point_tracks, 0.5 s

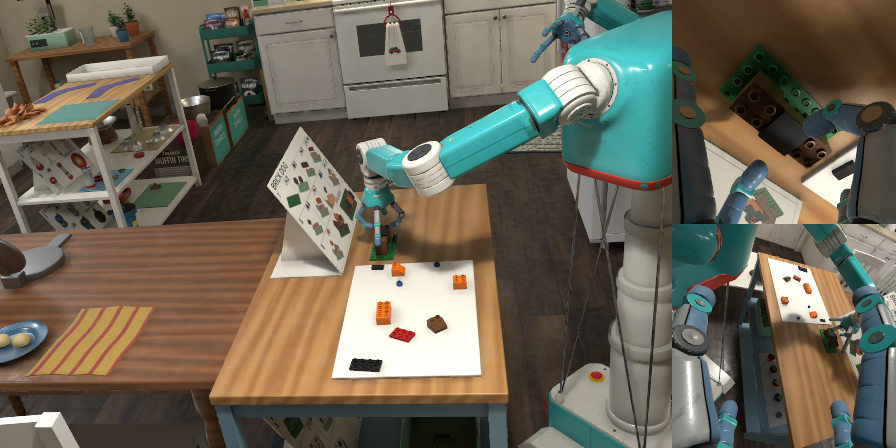R 578 -444 1803, -42 81 -40, -66 3 75, 126, tips 0 -73 123, 72 0 123, 0 72 123, -72 0 123. L 121 11 1842, 13 88 45, 98 -5 -21, 42, tips 0 28 111, 87 0 116, 0 -28 110, -86 0 117. Base. Camera 912, -14 -88 -45
0: (570.6, 20.2, 1.851)
1: (583.6, 46.0, 1.748)
2: (532.8, 58.0, 1.857)
3: (0.000, -0.073, 0.123)
4: (0.072, 0.000, 0.123)
5: (0.000, 0.072, 0.123)
6: (-0.072, 0.000, 0.123)
10: (375.6, 186.2, 1.788)
11: (392.2, 226.7, 1.836)
12: (369.0, 227.8, 1.848)
13: (0.000, 0.028, 0.111)
14: (0.087, 0.000, 0.116)
15: (0.000, -0.028, 0.110)
16: (-0.086, 0.000, 0.117)
base: (0.000, 0.000, 0.000)

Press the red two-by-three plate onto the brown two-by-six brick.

0: (570.7, 20.2, 1.851)
1: (583.7, 46.1, 1.748)
2: (532.9, 58.0, 1.857)
10: (386.8, 189.1, 1.724)
11: (391.7, 230.5, 1.790)
12: (367.4, 228.4, 1.785)
13: (0.000, 0.028, 0.112)
14: (0.096, 0.000, 0.109)
15: (0.000, -0.028, 0.111)
16: (-0.094, 0.000, 0.111)
